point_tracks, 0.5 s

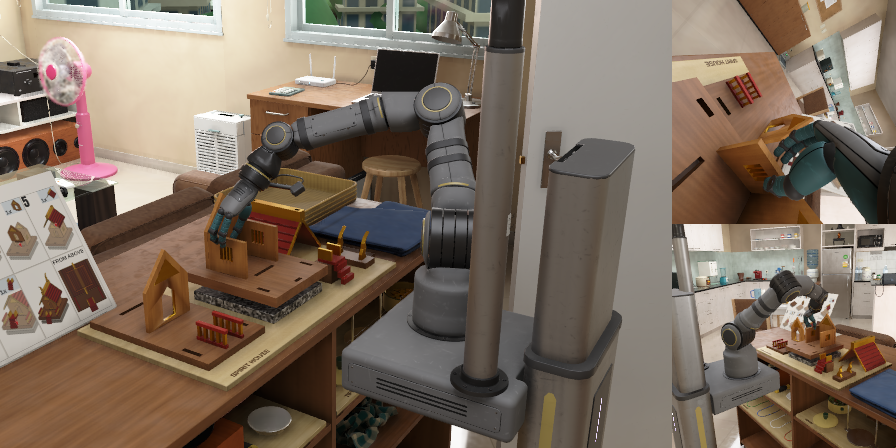R -213 27 1545, -29 82 49, -57 26 -78, 27, tips 12 18 105, 21 57 106, 6 58 105. Base. Camera 728, 0 -93 -36
0: (240.0, 184.9, 1.487)
1: (233.9, 233.8, 1.564)
2: (217.6, 240.3, 1.527)
3: (0.012, 0.018, 0.105)
4: (0.021, 0.057, 0.106)
5: (0.006, 0.058, 0.105)
base: (0.000, 0.000, 0.000)

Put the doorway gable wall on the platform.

0: (225.7, 164.3, 1.442)
1: (229.4, 217.1, 1.520)
2: (202.9, 222.1, 1.485)
3: (0.013, 0.014, 0.105)
4: (0.020, 0.065, 0.106)
5: (0.006, 0.065, 0.105)
